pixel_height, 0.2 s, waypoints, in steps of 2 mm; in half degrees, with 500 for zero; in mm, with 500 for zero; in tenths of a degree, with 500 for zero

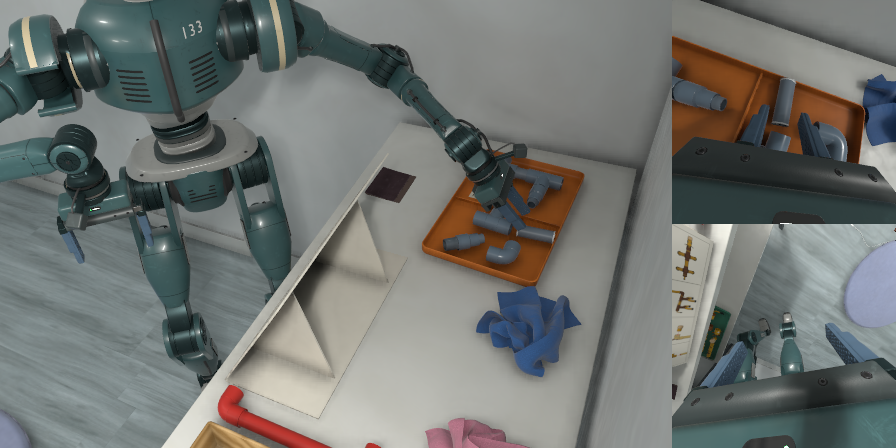R -443 726 790, 0 100 0, -96 0 -29, 110. L 334 889 996, 60 76 -25, -39 0 -92, 42. Base. Camera 1726, -5 66 75, 100 7 0

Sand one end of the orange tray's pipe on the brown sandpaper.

R114246500 L522220412 B500500500
